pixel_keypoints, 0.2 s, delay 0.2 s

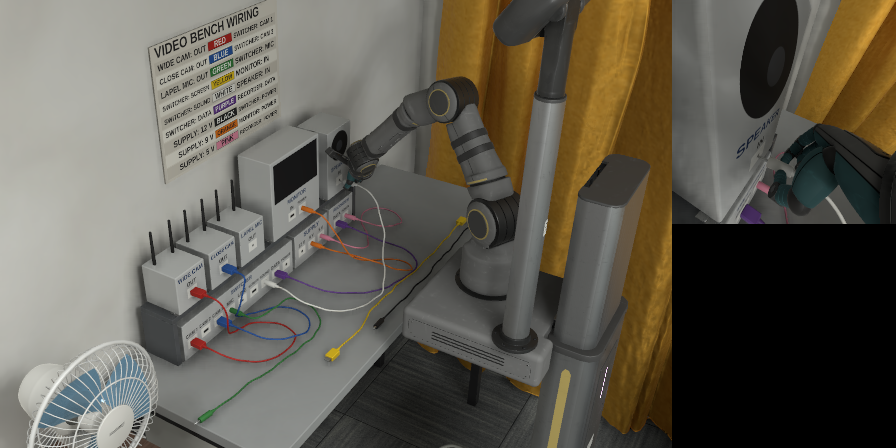R 36 -100 2133, -40 62 68, 54 -44 72, 1, tips 13 28 90, 16 47 91, 6 37 53. Base. Camera 1174, 0 -85 -52

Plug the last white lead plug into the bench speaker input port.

R530395502507441502510439500t503514493i503486492m500500500 B500500500
